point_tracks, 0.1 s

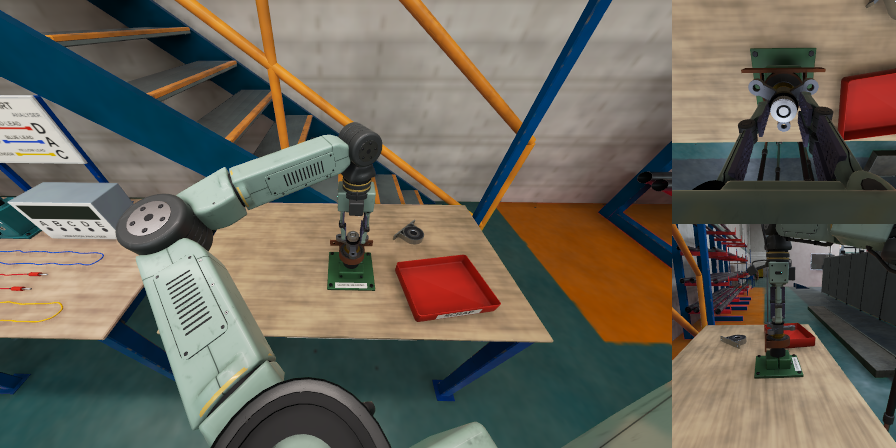R 47 25 607, 0 74 67, 100 2 -3, 38. Base. Camera 602, 0 -74 -68
0: (354.8, 195.8, 0.526)
1: (341.7, 232.0, 0.608)
2: (363.0, 232.5, 0.606)
base: (0.000, 0.000, 0.000)

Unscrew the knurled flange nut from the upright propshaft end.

0: (355.2, 195.7, 0.526)
1: (343.2, 228.2, 0.618)
2: (362.0, 236.1, 0.596)
